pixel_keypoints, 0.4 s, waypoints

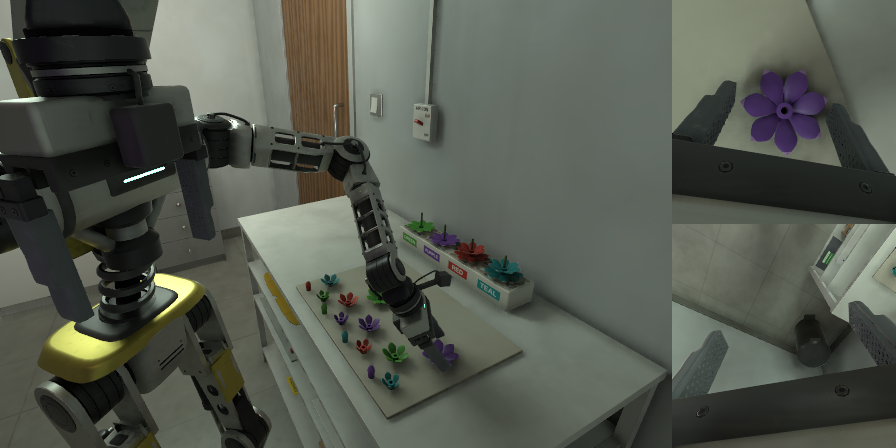R -146 26 283, 5 91 41, 38 -40 83, 110. L 214 254 745, 58 77 27, -14 42 -90, 83. Base. Camera 583, -5 -91 -41

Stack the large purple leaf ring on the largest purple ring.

R265304499 L572626505 B500500500
